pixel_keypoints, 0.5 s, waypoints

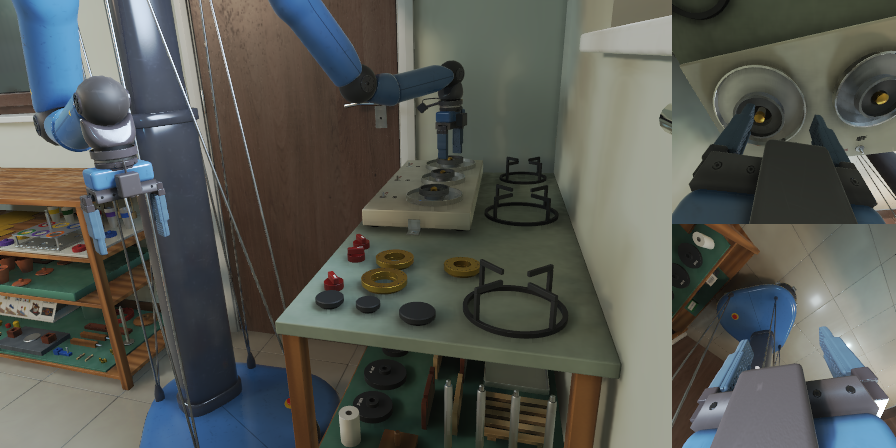R -343 22 799, 7 94 32, -73 27 -63, 94. L 344 -217 1425, 7 94 32, -65 29 -71, 79. Base. Camera 384, -7 -94 -32

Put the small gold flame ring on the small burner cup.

R282414500 L616343364607417363623406372 B500500500
